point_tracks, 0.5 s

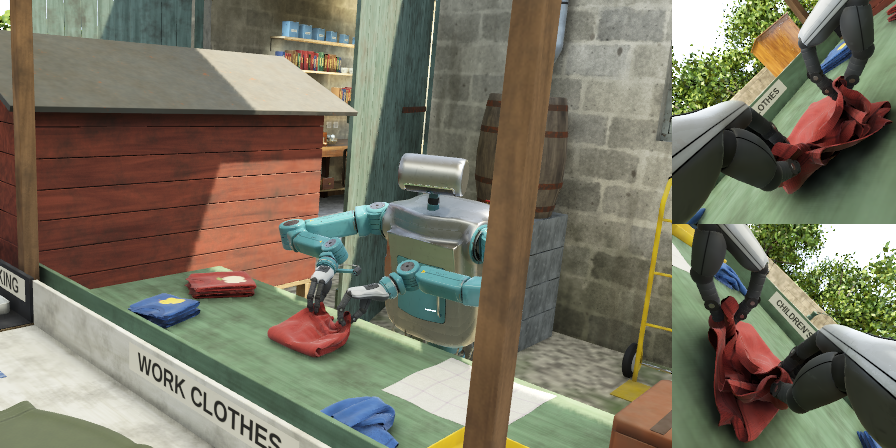R -58 247 1985, -20 96 -20, -28 -26 -92, 0, tips 16 44 122, 21 55 125, 4 55 124. L 28 272 1898, -46 89 5, 84 41 37, 3, tips 17 -40 123, 20 -59 125, 4 -57 125. Base. Camera 718, 6 -98 -20
0: (323.5, 267.9, 2.009)
1: (316.0, 308.4, 1.994)
2: (313.8, 307.4, 1.976)
3: (0.016, 0.044, 0.122)
4: (0.021, 0.055, 0.125)
5: (0.004, 0.055, 0.124)
10: (364.9, 282.5, 1.892)
11: (348.5, 322.1, 1.902)
12: (341.7, 319.2, 1.894)
13: (0.017, -0.040, 0.123)
14: (0.020, -0.059, 0.125)
15: (0.004, -0.057, 0.125)
base: (0.000, 0.000, 0.000)

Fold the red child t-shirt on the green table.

0: (318.1, 269.0, 1.995)
1: (310.5, 309.8, 1.980)
2: (308.3, 308.8, 1.962)
3: (0.018, 0.063, 0.113)
4: (0.020, 0.040, 0.118)
5: (0.005, 0.050, 0.122)
10: (359.8, 283.7, 1.877)
11: (342.9, 323.4, 1.887)
12: (336.9, 320.8, 1.880)
13: (0.018, -0.062, 0.113)
14: (0.020, -0.042, 0.118)
15: (0.005, -0.050, 0.121)
base: (-0.021, 0.000, 0.000)
